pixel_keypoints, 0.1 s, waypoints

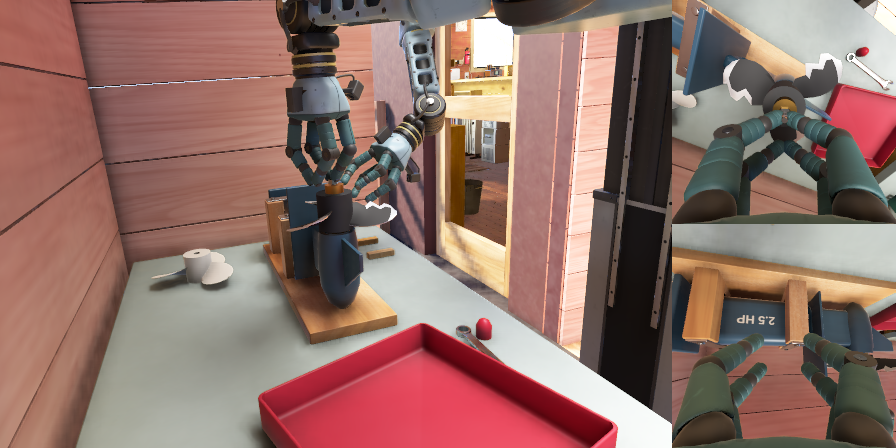R 44 -71 908, -68 71 -20, 49 22 -85, 40, tips 19 -28 131, 19 28 131, -19 28 131, -19 -28 131. L -19 -70 658, 7 95 29, 72 15 -68, 0, tips 17 8 129, 19 -7 129, -19 -5 128, -19 6 129. Base. Camera 355, -7 -96 -29

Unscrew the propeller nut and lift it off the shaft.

R560383500512441503530449497t500500499i500500500m500501500r500500500 L492302496505430507491432484t501493497i500513494m500510495r500491496 B500500500
